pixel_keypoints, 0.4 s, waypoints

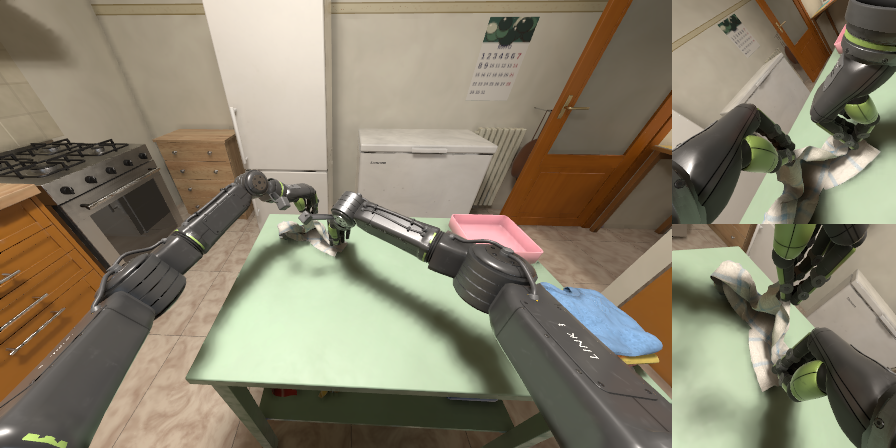R -4 60 711, -1 80 61, -18 -60 78, 0, tips 14 48 119, 24 52 126, 3 51 125, -13 56 122, -28 56 110. L -75 -34 719, 26 63 73, -70 64 -30, 0, tips 15 -39 125, 22 -51 126, 7 -50 126, -13 -47 122, -28 -49 109. Base. Camera 1308, 0 -81 -58

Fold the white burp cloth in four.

R498481490499538468496519514t499470503i500526503m500524501r500519499l501519499 L464436497475483496481474500t505456474i497525487m498512494r500500500l501500500 B500500500
